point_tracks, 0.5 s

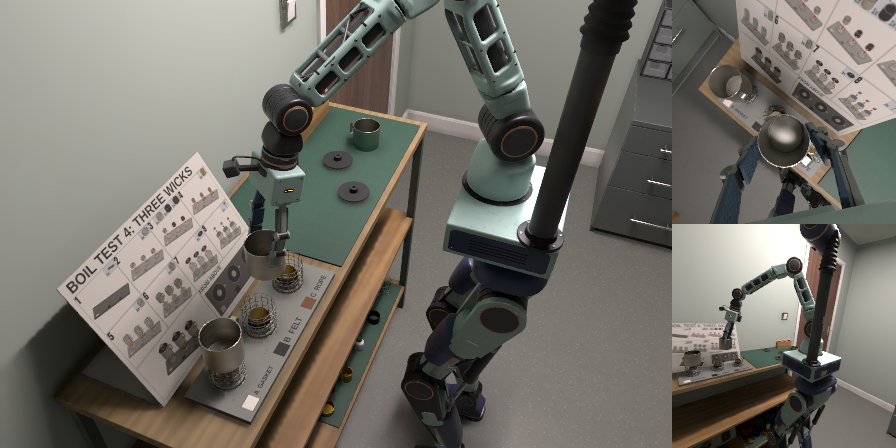R -135 39 1143, -20 81 56, -52 -57 64, 75. Base. Camera 1004, 0 -74 -67
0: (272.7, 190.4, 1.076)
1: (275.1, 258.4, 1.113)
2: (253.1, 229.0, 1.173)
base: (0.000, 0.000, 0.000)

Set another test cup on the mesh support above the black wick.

0: (263.1, 227.1, 1.086)
1: (265.5, 291.9, 1.125)
2: (243.8, 265.0, 1.177)
